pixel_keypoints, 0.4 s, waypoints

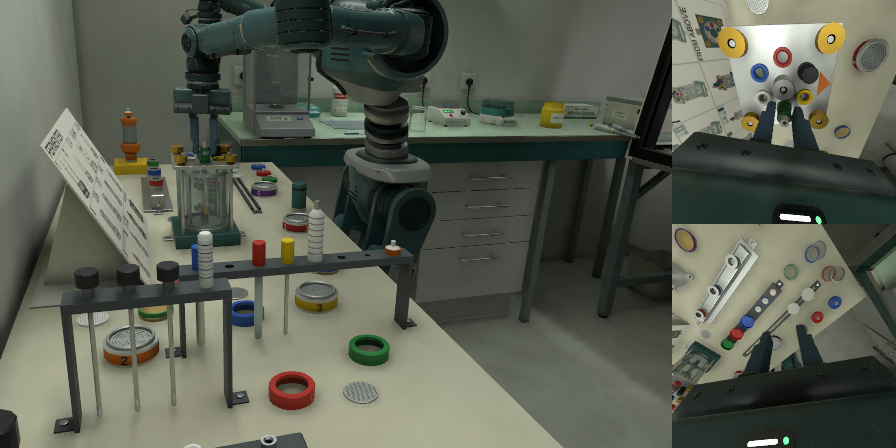R -363 -451 1659, -5 95 32, 23 -30 93, 34. L -272 -157 1186, -5 95 32, 100 3 8, 23. Base. Camera 449, 5 -95 -32

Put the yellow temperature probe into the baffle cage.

R374202500 L367293498380382498359382498 B500500500
